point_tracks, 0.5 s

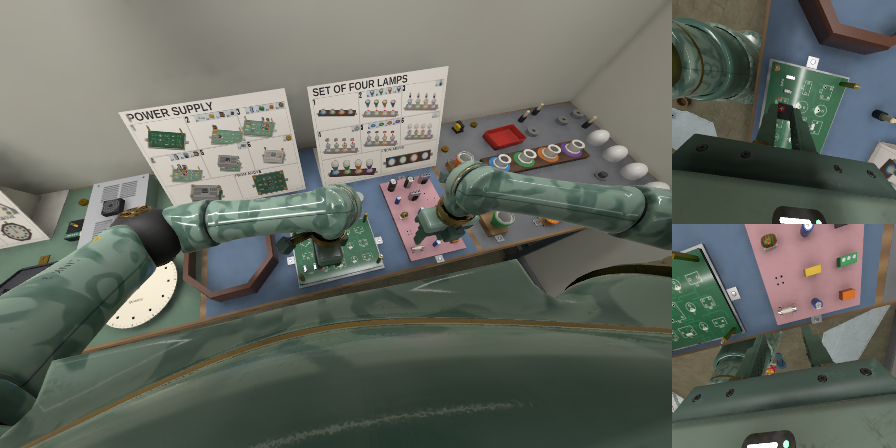R 233 33 562, 0 45 89, 98 -17 9, 49. L -39 77 543, -17 49 86, -23 -87 45, 19. Base. Camera 628, 0 -45 -89
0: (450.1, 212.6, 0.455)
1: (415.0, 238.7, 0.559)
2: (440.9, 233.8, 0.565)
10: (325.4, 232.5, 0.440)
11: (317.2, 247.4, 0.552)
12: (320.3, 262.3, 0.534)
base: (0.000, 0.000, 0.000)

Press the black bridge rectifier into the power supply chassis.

0: (449.7, 212.7, 0.455)
1: (414.7, 238.8, 0.559)
2: (440.6, 233.8, 0.565)
10: (324.9, 232.7, 0.440)
11: (317.3, 249.4, 0.549)
12: (319.6, 260.5, 0.536)
base: (-0.002, -0.029, 0.033)
